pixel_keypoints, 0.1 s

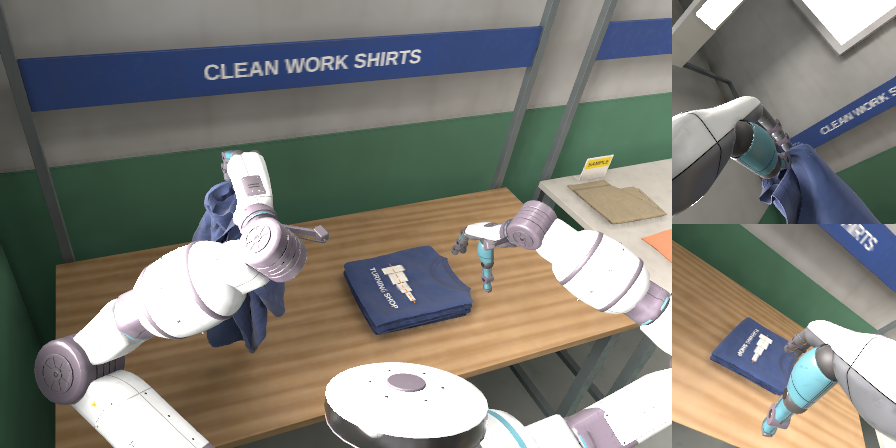R 349 109 1434, -8 78 62, -34 -61 72, 119, tips 21 -14 152, 30 130 154, 6 130 155. L -187 -85 1079, -39 -4 92, 18 98 12, 1, tips 20 -46 152, 32 -67 155, 6 -68 155. Base. Camera 1262, 8 -78 -62

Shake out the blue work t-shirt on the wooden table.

R646508500 L419429500404439499401427500t505472488i497519491m501510495 B500500500
